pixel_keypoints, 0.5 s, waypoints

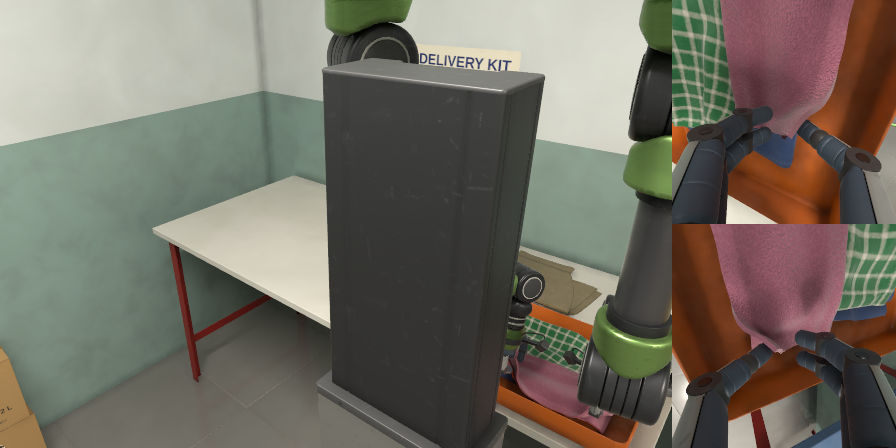R 573 384 1112, 28 70 65, 60 -66 45, 22, tips 0 -20 146, 12 19 147, -12 19 147. L 419 328 1231, 28 70 66, -60 66 -45, 23, tips 0 20 146, 12 -19 147, -12 -19 147. Base. Camera 1704, -2 -90 -43

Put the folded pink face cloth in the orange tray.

R766718506760771507766750505t500500500i500500500m500500500 L674659492672714491682689494t500499500i500499500m500499500 B500500500
